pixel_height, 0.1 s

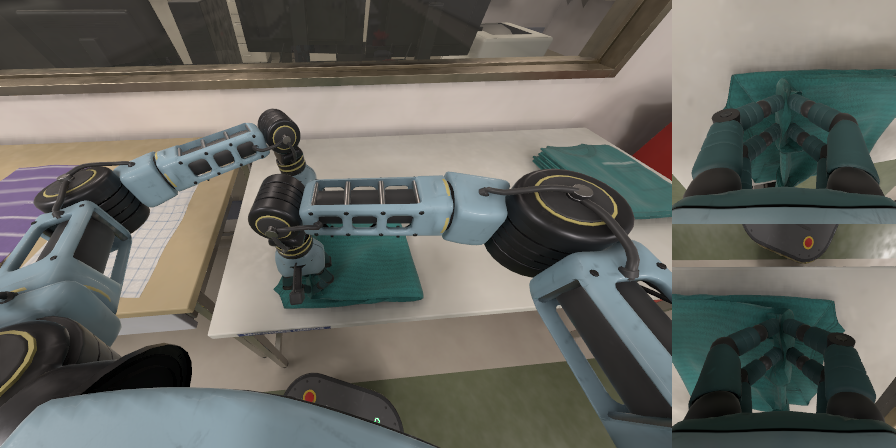R -52 434 209, 10 99 1, -99 10 -9, 0, tips 18 -10 128, 19 6 127, -19 9 128, -19 -9 128. L -69 434 415, 18 98 1, 98 -18 9, 1, tips 19 11 128, 19 -7 127, -19 -8 128, -19 10 129. Base. Head 15 50. Camera 510, 0 77 64, 100 0 0

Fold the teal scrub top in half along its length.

R302284056501500498499t500526484i500465471m500462469r500539468 L303213055501500496499t500474484i500536471m500538469r500462469 B500500500 E499500
